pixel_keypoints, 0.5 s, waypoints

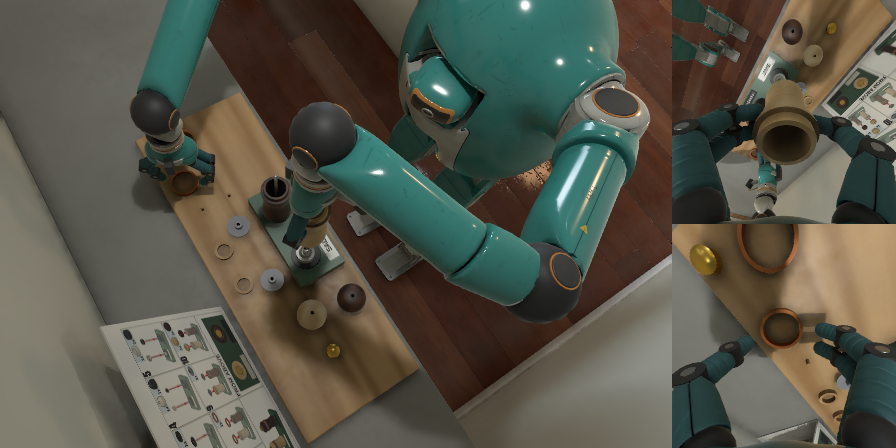R -304 -95 1030, -9 34 94, 99 -3 11, 65, tips 0 -42 141, 12 41 143, -12 41 142. L -37 -12 775, -9 35 93, -46 82 -35, 44, tips 0 33 132, 12 -28 131, -12 -28 131. Base. Camera 1010, 9 -34 -94

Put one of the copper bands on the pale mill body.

R334385503325428503366428502t500500500i500500500m500500500 L478428523466497523482459516t500489496i500509498m500509498
